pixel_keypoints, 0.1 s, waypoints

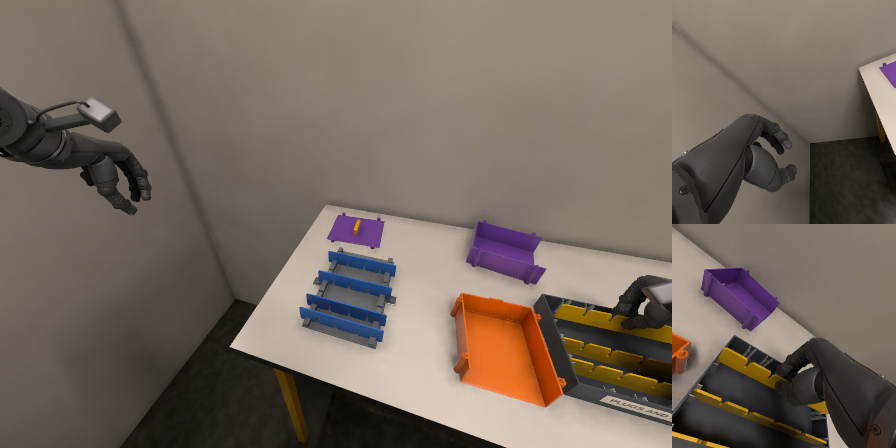R 527 174 458, 6 74 67, 38 -64 67, 0, tips 14 40 124, 23 51 126, 6 53 125, -9 40 61, -20 38 54. L -349 -41 438, 0 74 67, 15 67 -73, 23, tips 15 -28 124, 24 -65 125, 6 -65 125, -10 -40 66, -22 -39 60. Base. Camera 497, -1 -80 -60

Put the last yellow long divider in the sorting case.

R841590511t507537479i495480490m499481489r500500501l500501501 L254362499294475499304453499t500500500i499500500m500500500l501500500 B500500500
